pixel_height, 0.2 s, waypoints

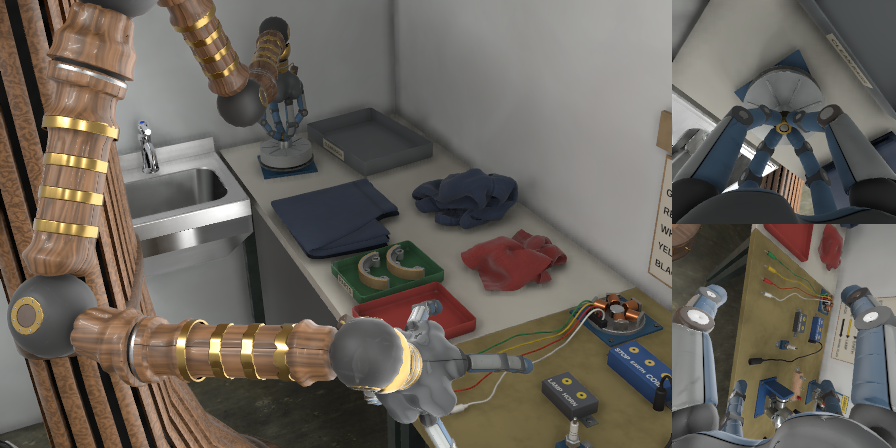R 116 757 884, 40 68 61, 91 -37 -19, 195, tips 0 -110 179, 109 0 179, 0 109 179, -109 0 179. L -192 864 2080, 0 100 0, 90 0 44, 17, tips 0 19 177, 19 1 177, -1 -18 177, -19 0 177. Base. Camera 962, -3 49 87, 100 5 0

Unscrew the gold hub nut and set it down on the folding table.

R447381206 L283131099500500500489t500501500i500500501m500500501r500500501 B500500500
